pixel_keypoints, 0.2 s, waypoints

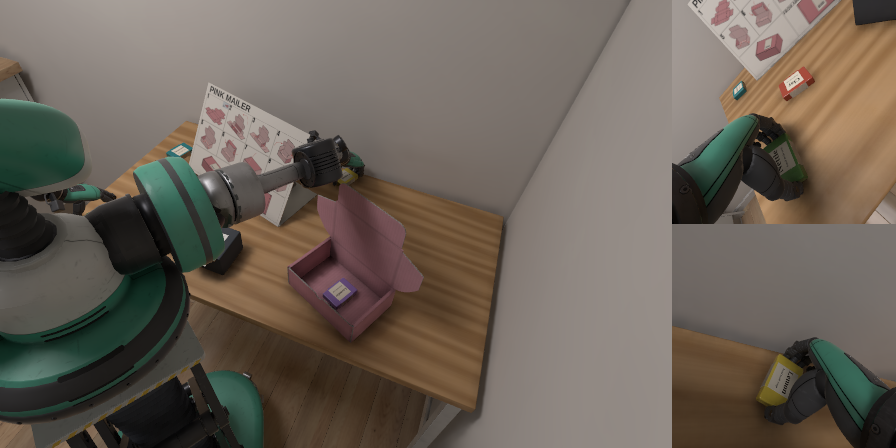R 28 -166 1394, -13 62 77, 67 -52 53, 76, tips 15 2 124, 21 93 125, 4 93 125, -12 93 122, -28 89 109. L -707 -21 1198, -6 67 74, -66 53 -53, 76, tips 15 -3 124, 21 -94 125, 4 -94 125, -13 -93 121, -28 -90 109. Base. Camera 937, 6 -67 -74

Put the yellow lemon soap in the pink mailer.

R513382488500431492516415486t501513501i500491500m500496501r500499500l500500500 L245436485248492490275471484t500486500i500507500m500503500r500502500l500500500 B500500500
